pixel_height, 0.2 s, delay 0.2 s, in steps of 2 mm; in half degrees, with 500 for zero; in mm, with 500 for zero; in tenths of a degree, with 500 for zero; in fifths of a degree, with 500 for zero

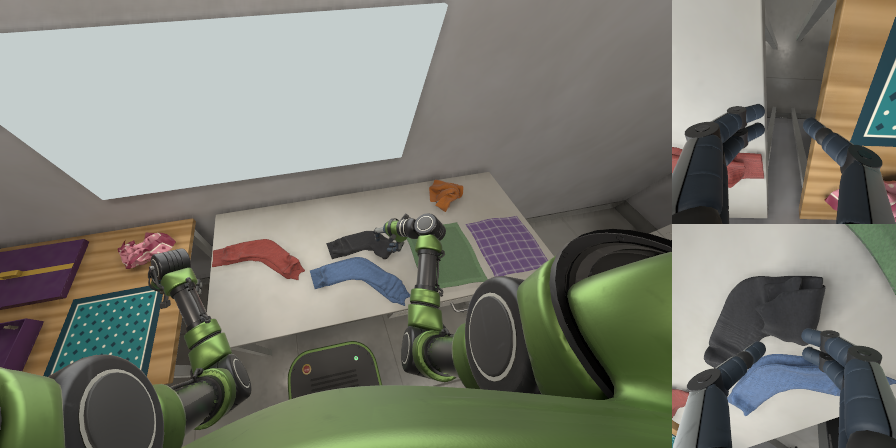R 194 816 430, -17 98 10, 84 19 -51, 40, tips 0 -29 145, 12 28 146, -12 28 146. L -521 820 236, 0 100 -1, -99 0 -15, 42, tips 0 30 145, 12 -29 147, -12 -29 147. Base. Head -11 57. Camera 1700, 0 84 54, 100 0 0

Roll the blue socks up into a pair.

R385244445501500500501i500500500m500500500 L185294442501500500501t500500500i500500500m500500500 B437501500
